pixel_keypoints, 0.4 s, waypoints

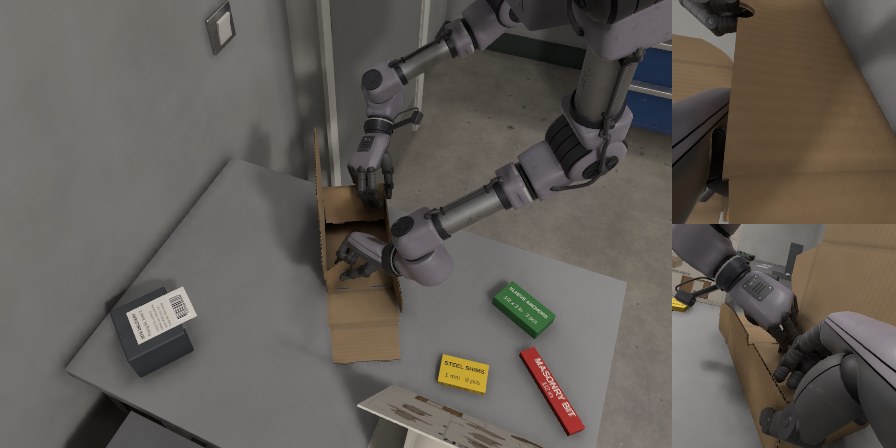R 98 -57 1253, 22 90 37, -60 43 -68, 29, tips 18 26 123, 22 68 124, 5 71 124, -12 46 60, -27 38 55. L 18 98 1185, -62 59 52, 33 80 -50, 0, tips 11 -38 124, 21 -52 126, 5 -49 124, -12 -44 55, -28 -41 51. Base. Camera 1012, -5 -62 -78

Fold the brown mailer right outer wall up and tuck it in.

R529389510551453516541471511t499496500i500502499m500503499r500500502l500500500 L548525510512582511509565513t510462480i498519491m500515490r500501501l500500500 B500500500
